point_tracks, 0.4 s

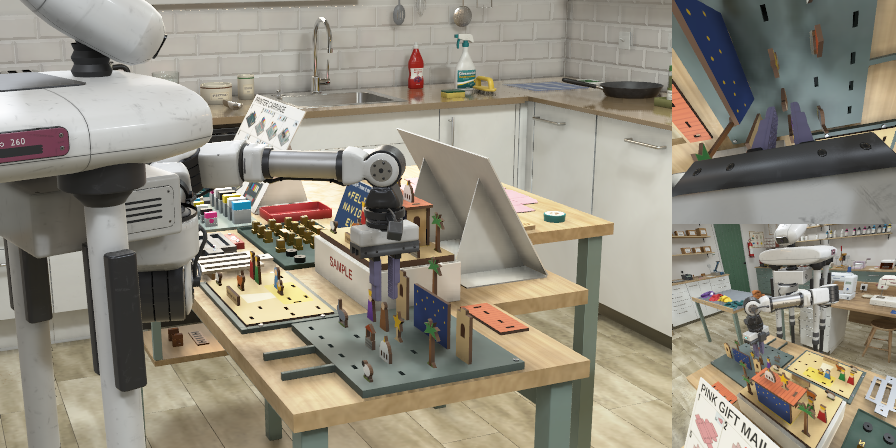R 85 119 1753, 1 97 25, -93 11 -36, 20. Base. Camera 1483, -1 -97 -25
0: (383.6, 224.7, 1.724)
1: (394.1, 289.8, 1.761)
2: (373.3, 292.8, 1.746)
base: (0.000, 0.000, 0.000)

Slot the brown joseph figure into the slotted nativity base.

0: (383.4, 236.1, 1.728)
1: (393.8, 300.7, 1.765)
2: (373.0, 303.8, 1.750)
